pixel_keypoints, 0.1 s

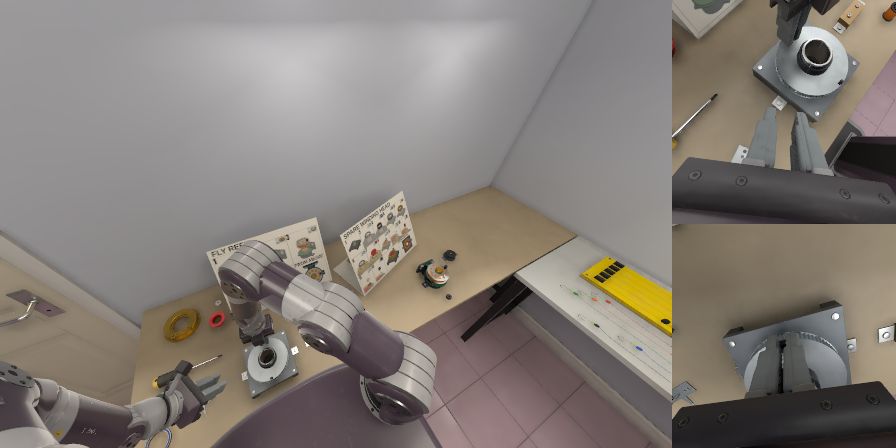R -248 397 768, -1 72 69, 94 -24 25, 8. L -331 446 626, 35 24 91, 83 37 -41, 20. Base. Camera 883, 0 -73 -69

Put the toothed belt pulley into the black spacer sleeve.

R418651498423673499428670497 B500500500
